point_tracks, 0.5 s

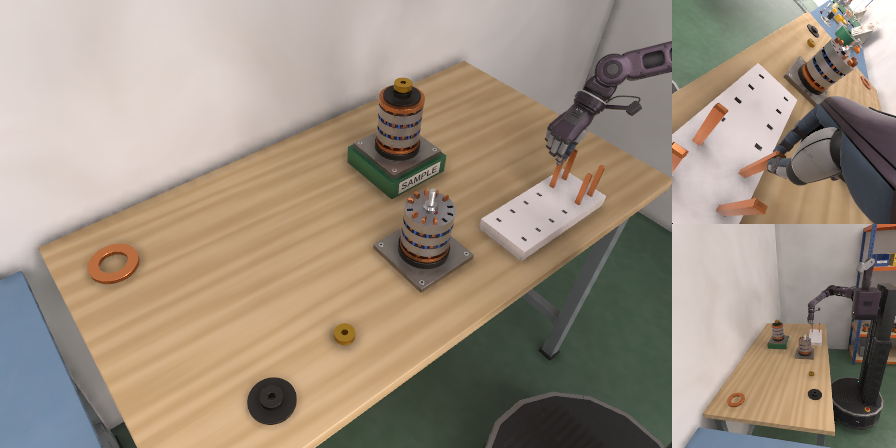R 497 -143 1221, 0 70 72, -80 43 -42, 0, tips 13 33 105, 14 47 105, 5 37 61, -8 34 55, -18 33 49. Base. Camera 891, 0 -69 -72
0: (577.9, 112.1, 1.135)
1: (563.7, 156.1, 1.225)
2: (558.0, 159.6, 1.217)
3: (0.013, 0.033, 0.105)
4: (0.014, 0.047, 0.105)
5: (0.005, 0.037, 0.061)
6: (-0.008, 0.034, 0.055)
7: (-0.018, 0.033, 0.049)
base: (0.000, 0.000, 0.000)

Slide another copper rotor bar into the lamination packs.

0: (579.4, 107.9, 1.128)
1: (565.0, 152.5, 1.218)
2: (559.1, 156.0, 1.210)
3: (0.014, 0.047, 0.099)
4: (0.016, 0.034, 0.100)
5: (0.005, 0.037, 0.057)
6: (-0.008, 0.034, 0.051)
7: (-0.017, 0.033, 0.046)
